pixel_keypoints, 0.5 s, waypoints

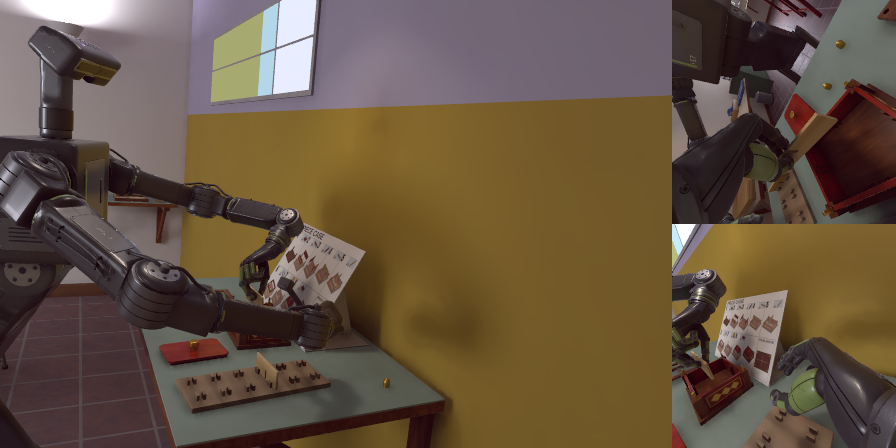R -64 230 1164, -44 44 78, 71 -37 60, 30, tips 15 25 124, 24 70 126, 6 70 126, -10 40 66, -22 39 60. L -206 184 1322, 11 95 -29, 91 2 42, 1, tips 15 -39 124, 22 -55 125, 4 -55 125, -10 -41 66, -22 -39 60. Base. Camera 535, 10 -98 -15

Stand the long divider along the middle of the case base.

R494624500462657498480640502t500500500i500500500m500500500r500500499l500500500 L420549533425613532420613535t500491497i499505499m500503498r500500500l500500500 B500500500
